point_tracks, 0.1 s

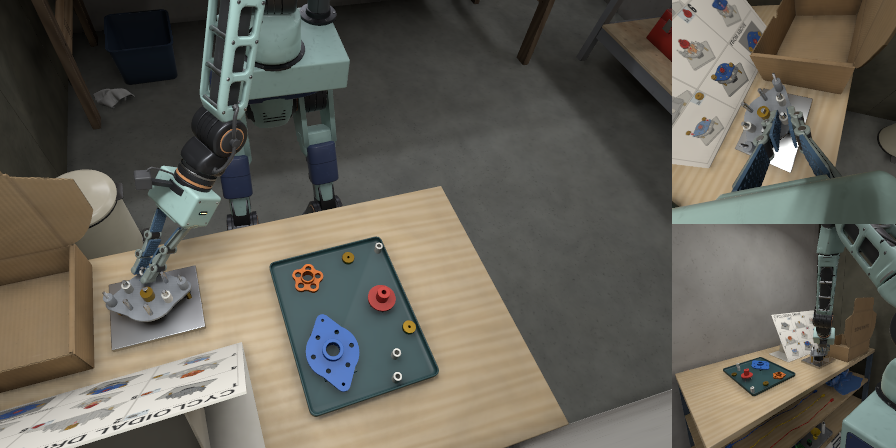R -332 77 783, -53 81 26, -74 -59 32, 14. Base. Camera 806, 8 -55 -83
0: (175.3, 211.3, 0.752)
1: (151.7, 273.0, 0.778)
2: (140.1, 261.2, 0.789)
base: (0.000, 0.000, 0.000)

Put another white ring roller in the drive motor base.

0: (175.2, 211.3, 0.752)
1: (153.4, 274.8, 0.776)
2: (138.3, 259.4, 0.790)
